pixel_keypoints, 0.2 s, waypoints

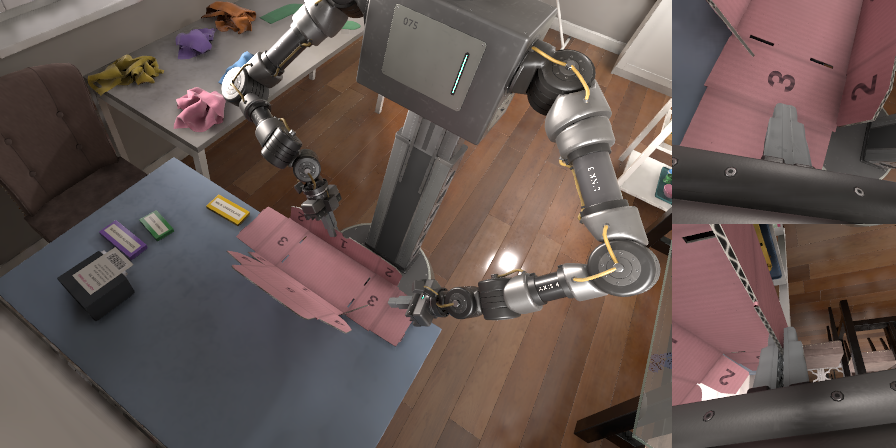R -7 21 1182, 33 83 45, 56 -56 61, 3. L 151 205 1098, -69 14 71, 44 -70 56, 0. Base. Camera 1016, 10 -60 -79

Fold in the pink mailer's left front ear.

R482455500495512503498507498 L606592533571587533567596534 B500500500
